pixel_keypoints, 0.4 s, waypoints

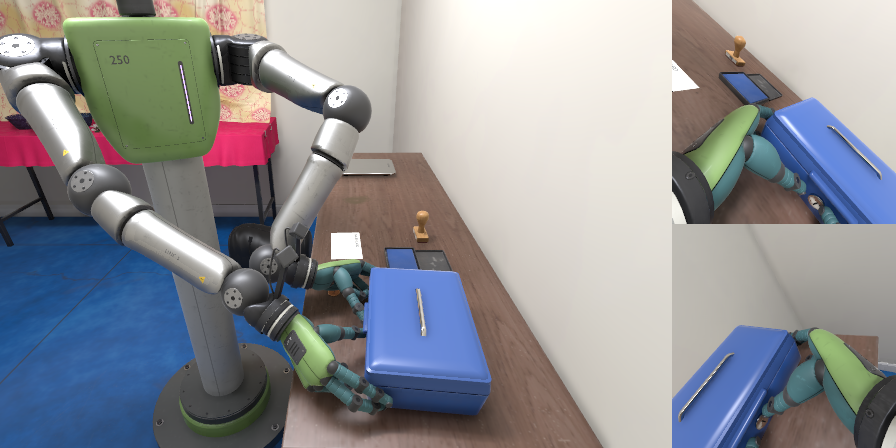R 53 211 549, 87 31 38, 17 54 -82, 96, tips 14 -12 123, 24 113 121, 6 107 125, -10 40 67, -21 39 60. L 85 143 682, 73 60 -33, -61 35 -71, 96, tips 14 13 123, 24 -109 123, 7 -106 125, -10 -40 66, -21 -39 60. Camera 481, -1 -88 -47

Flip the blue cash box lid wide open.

R465682522530652507547748525t502500500i499488505m500499500r500500500l499500500 L499554483531636476560597482t502499501i500506503m500501501r500500499l500500500
